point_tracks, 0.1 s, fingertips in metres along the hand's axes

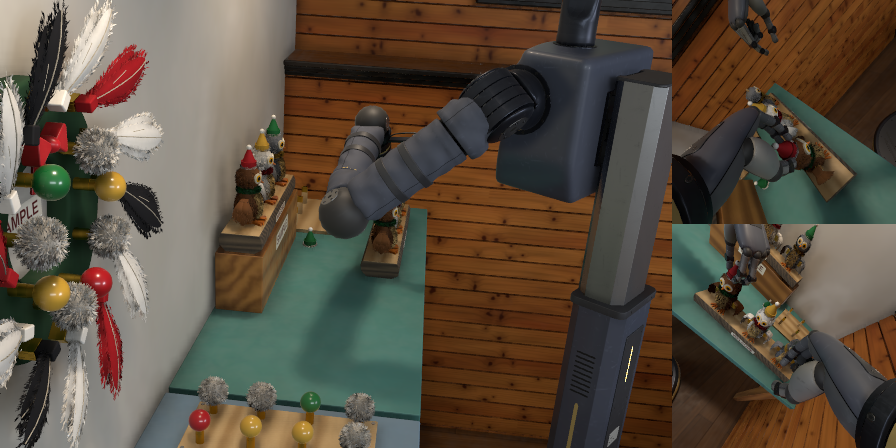R 294 -169 2009, -5 93 37, -100 -4 -5, 14, tips 14 26 125, 15 68 125, 6 43 74, -10 41 66, -21 39 59. L 121 -64 1836, -6 93 36, -40 31 -86, 26, tips 14 -24 124, 24 -65 125, 6 -67 125, -10 -43 56, -22 -42 51. Base. Camera 775, 5 -93 -37
0: (455.6, 110.6, 1.965)
1: (457.1, 157.0, 2.010)
2: (443.8, 156.4, 2.008)
3 thumb: (0.014, 0.026, 0.125)
4 index: (0.015, 0.068, 0.125)
5 middle: (0.006, 0.043, 0.074)
6 ring: (-0.010, 0.041, 0.066)
7 little: (-0.021, 0.039, 0.059)
10: (391.5, 145.7, 1.793)
11: (383.5, 198.2, 1.816)
12: (390.4, 192.7, 1.856)
13 thumb: (0.014, -0.024, 0.124)
14 index: (0.024, -0.065, 0.125)
15 middle: (0.006, -0.067, 0.125)
16 ring: (-0.010, -0.043, 0.056)
17 little: (-0.022, -0.042, 0.051)
base: (0.000, 0.000, 0.000)

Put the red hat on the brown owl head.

0: (455.6, 110.5, 1.965)
1: (457.1, 156.9, 2.010)
2: (443.7, 156.4, 2.008)
3 thumb: (0.015, 0.027, 0.125)
5 middle: (0.006, 0.043, 0.073)
10: (391.5, 145.7, 1.793)
11: (382.7, 198.8, 1.812)
12: (391.2, 192.1, 1.861)
13 thumb: (0.015, -0.020, 0.124)
14 index: (0.024, -0.071, 0.125)
15 middle: (0.006, -0.072, 0.125)
16 ring: (-0.010, -0.042, 0.058)
17 little: (-0.021, -0.039, 0.054)
